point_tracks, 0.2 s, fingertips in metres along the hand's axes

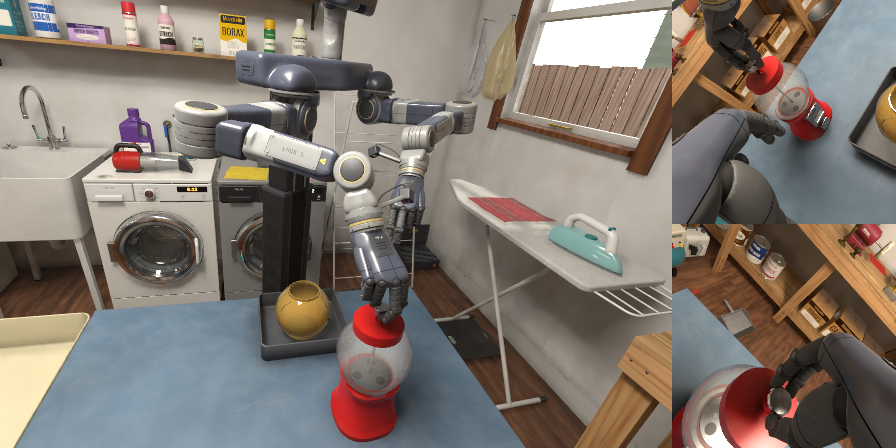R 79 146 590, -9 90 43, 46 42 -78, 21, tips 14 28 124, 24 65 126, 6 63 125, -10 42 57, -22 41 52. L 141 22 815, -9 90 43, 24 -40 88, 96, tips 15 13 123, 24 -106 124, 6 -106 125, -10 -40 66, -21 -39 60. Base. Camera 1468, 9 -90 -43
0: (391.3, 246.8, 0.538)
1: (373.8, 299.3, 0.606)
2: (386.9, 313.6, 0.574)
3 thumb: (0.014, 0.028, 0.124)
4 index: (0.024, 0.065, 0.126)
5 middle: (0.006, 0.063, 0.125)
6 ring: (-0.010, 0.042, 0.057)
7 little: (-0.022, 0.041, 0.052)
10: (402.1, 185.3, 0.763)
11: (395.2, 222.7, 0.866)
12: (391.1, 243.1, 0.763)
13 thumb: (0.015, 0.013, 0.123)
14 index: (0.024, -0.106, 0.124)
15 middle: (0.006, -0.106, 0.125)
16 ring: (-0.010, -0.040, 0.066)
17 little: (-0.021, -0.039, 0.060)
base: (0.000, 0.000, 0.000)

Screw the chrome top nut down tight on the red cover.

0: (392.8, 247.4, 0.537)
1: (380.3, 302.1, 0.601)
2: (382.9, 311.9, 0.577)
3 thumb: (0.019, 0.051, 0.117)
4 index: (0.022, 0.054, 0.123)
5 middle: (0.006, 0.056, 0.122)
6 ring: (-0.011, 0.042, 0.056)
7 little: (-0.021, 0.041, 0.052)
10: (402.4, 185.4, 0.763)
11: (395.4, 222.8, 0.866)
12: (391.4, 243.2, 0.763)
15 middle: (0.006, -0.107, 0.125)
17 little: (-0.022, -0.039, 0.059)
